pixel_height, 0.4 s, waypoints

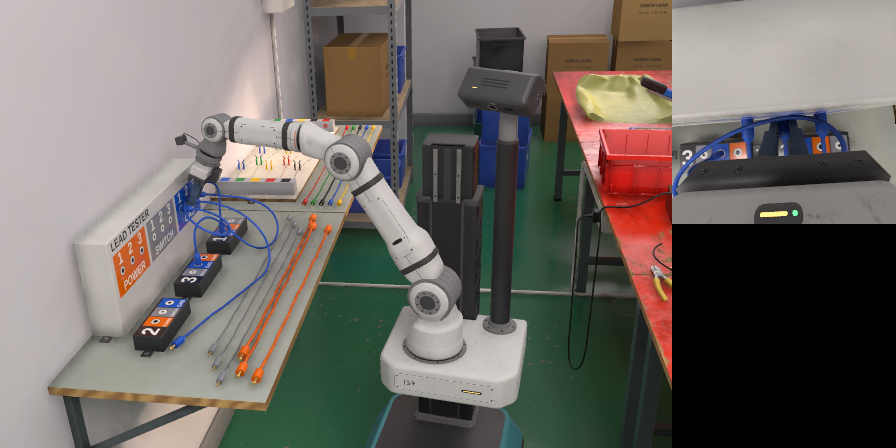R -430 740 1881, -42 90 7, 18 0 98, 14. Base. Camera 897, -2 41 91, 100 5 0

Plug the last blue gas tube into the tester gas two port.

R193198157500500500511 B500500500
